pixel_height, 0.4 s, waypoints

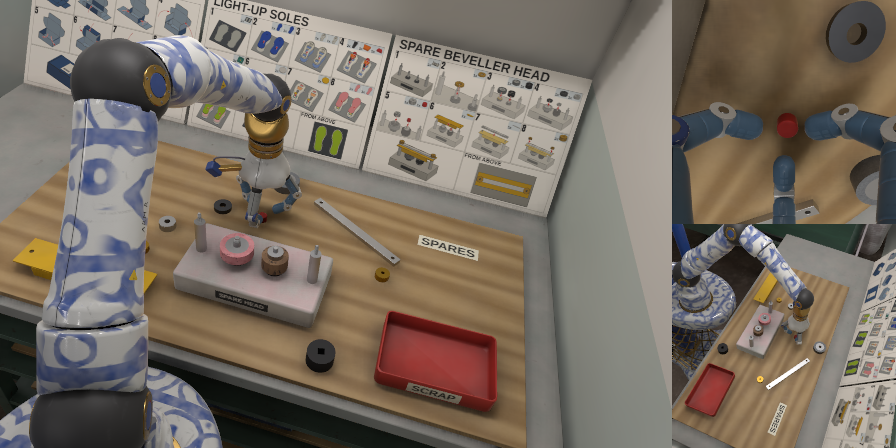R -54 689 760, 0 100 0, 25 0 97, 35, tips 0 -26 132, 22 13 132, -22 13 132. Base. Camera 721, 9 67 73, 99 -13 0

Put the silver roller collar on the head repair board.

R272222130500501501502t500499500i501501500m499501500 B500500500
